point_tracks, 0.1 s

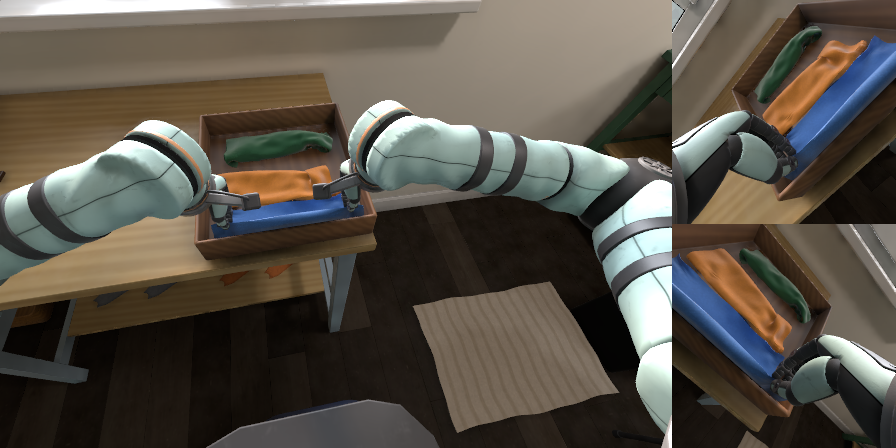R 25 -31 507, -2 68 74, -19 -72 66, 0, tips 13 37 103, 18 48 105, 4 47 104. L -177 -2 478, -2 68 73, 19 72 -66, 0, tips 13 -36 102, 18 -48 104, 4 -47 104. Base. Camera 492, 5 -54 -84
0: (354.3, 142.9, 0.419)
1: (351.1, 208.8, 0.501)
2: (348.5, 200.7, 0.514)
3: (0.013, 0.037, 0.103)
4: (0.018, 0.048, 0.105)
5: (0.004, 0.047, 0.104)
10: (200.8, 158.9, 0.390)
11: (223.8, 226.2, 0.471)
12: (224.4, 217.2, 0.485)
13: (0.013, -0.036, 0.102)
14: (0.018, -0.048, 0.104)
15: (0.004, -0.047, 0.104)
base: (0.000, 0.000, 0.000)

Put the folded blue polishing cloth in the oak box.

0: (351.4, 136.7, 0.435)
1: (349.6, 204.2, 0.511)
2: (347.0, 196.9, 0.525)
3: (0.013, 0.044, 0.100)
4: (0.017, 0.042, 0.102)
5: (0.004, 0.046, 0.104)
10: (202.1, 151.6, 0.405)
11: (224.1, 220.9, 0.481)
12: (225.0, 212.8, 0.496)
13: (0.014, -0.041, 0.100)
14: (0.017, -0.042, 0.102)
15: (0.004, -0.046, 0.103)
